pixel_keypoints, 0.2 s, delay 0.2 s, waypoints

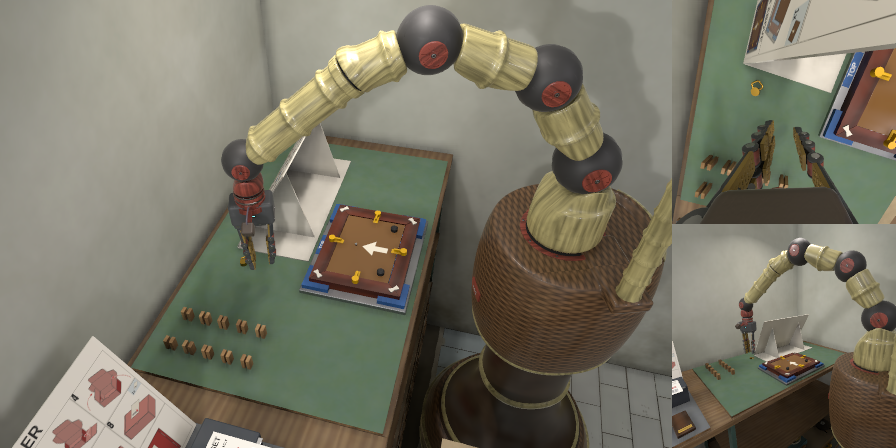R -171 74 1277, 4 72 70, 100 -8 3, 30. Base. Camera 1035, -3 -72 -69

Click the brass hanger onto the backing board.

R398480556394534555415536550 B500500500
